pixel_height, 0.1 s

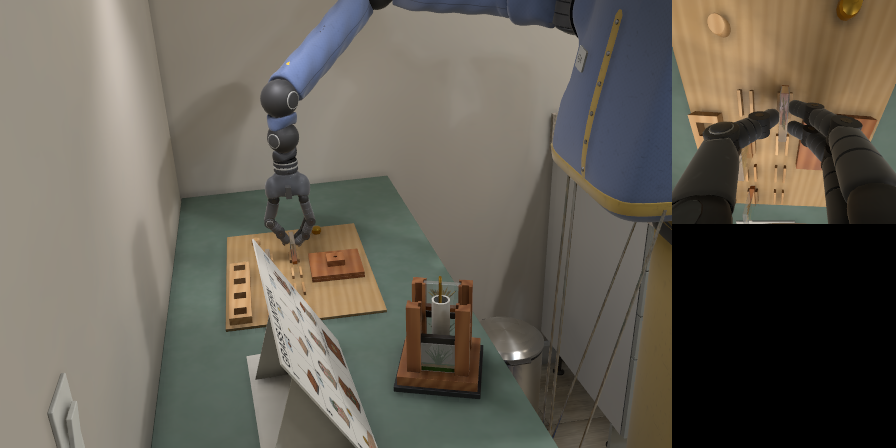R -159 777 1649, -1 100 0, 99 1 13, 9, tips 0 -17 178, 15 14 179, -15 15 179. Base. Camera 850, -2 41 91, 100 6 0

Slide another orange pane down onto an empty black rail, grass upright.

R291235073500500500491t500512494i500493496m500493496 B500500500
